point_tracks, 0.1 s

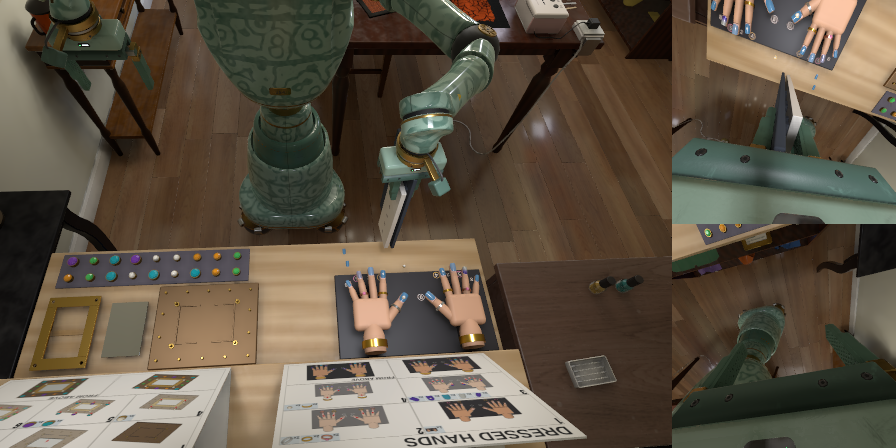R -427 -277 745, -4 42 91, -100 4 -6, 110. L 132 -64 770, -3 48 88, -99 12 -10, 24. Base. Camera 1682, 5 -47 -88
0: (81.6, 26.8, 0.636)
1: (150.2, 80.8, 0.749)
2: (81.3, 81.6, 0.740)
10: (413.0, 152.8, 0.665)
11: (389.9, 192.3, 0.768)
12: (411.0, 189.9, 0.772)
base: (0.000, 0.000, 0.000)

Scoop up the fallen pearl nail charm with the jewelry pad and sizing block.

0: (81.7, 26.7, 0.636)
1: (150.3, 80.7, 0.749)
2: (81.4, 81.5, 0.740)
10: (413.0, 151.8, 0.661)
11: (391.4, 190.7, 0.764)
12: (407.7, 188.7, 0.768)
